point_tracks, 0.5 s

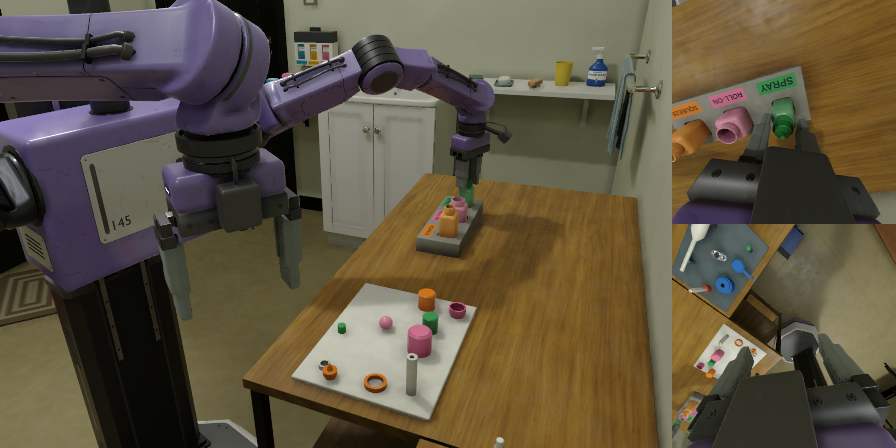R -92 59 506, 3 90 43, -89 22 -40, 94. L 334 -109 1363, 3 90 43, 78 -29 55, 37. Base. Camera 595, -3 -90 -43
0: (221.9, 164.3, 0.455)
1: (292.9, 269.9, 0.529)
2: (176.2, 302.2, 0.483)
10: (470.1, 134.0, 1.312)
11: (473.7, 177.4, 1.378)
12: (459.3, 182.9, 1.347)
base: (0.000, 0.000, 0.000)

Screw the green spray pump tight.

0: (221.6, 164.3, 0.455)
1: (292.6, 269.9, 0.529)
2: (175.9, 302.3, 0.483)
10: (470.2, 134.2, 1.312)
11: (473.1, 178.6, 1.372)
12: (460.2, 182.1, 1.353)
